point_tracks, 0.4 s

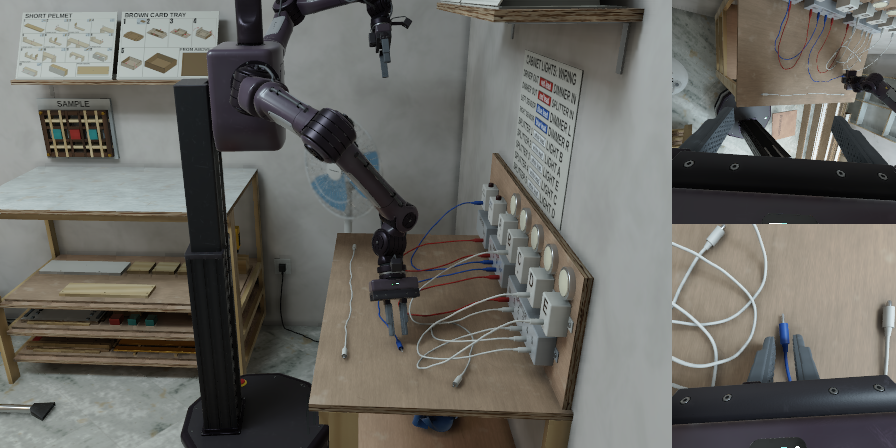R 145 249 1347, 9 98 -19, -99 6 -13, 19. L 161 -505 1855, 10 99 -14, -3 -13 -99, 110. Base. Camera 1622, -1 -93 -37
0: (391.8, 278.3, 1.370)
1: (405.4, 328.8, 1.350)
2: (388.9, 330.2, 1.345)
10: (381.0, 30.6, 1.872)
11: (386.2, 57.3, 1.791)
12: (384.1, 73.6, 1.919)
base: (0.000, 0.000, 0.000)

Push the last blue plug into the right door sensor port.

0: (392.5, 288.0, 1.366)
1: (406.2, 338.8, 1.346)
2: (389.8, 340.3, 1.341)
10: (381.2, 30.7, 1.871)
11: (386.3, 57.3, 1.790)
12: (384.2, 73.7, 1.919)
